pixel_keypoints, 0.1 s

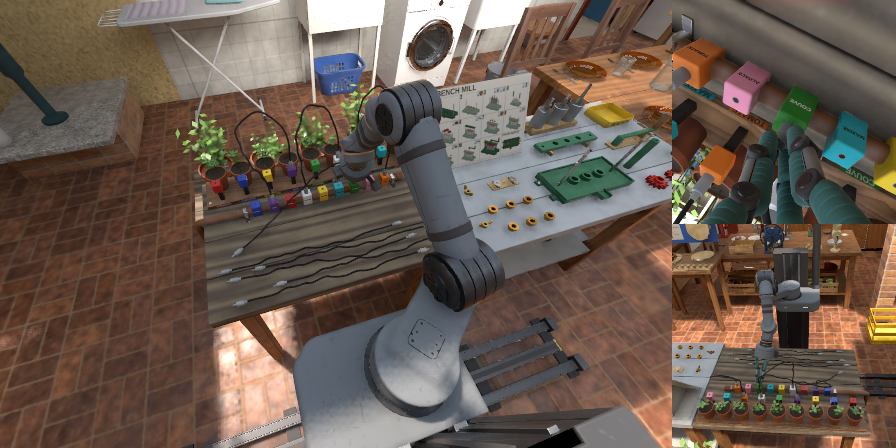R 65 -164 995, 3 8 100, -11 99 -8, 12. Base. Head -17 54. Camera 790, 0 -59 -81

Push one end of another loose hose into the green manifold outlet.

R519414497518419498517438497 B500500500
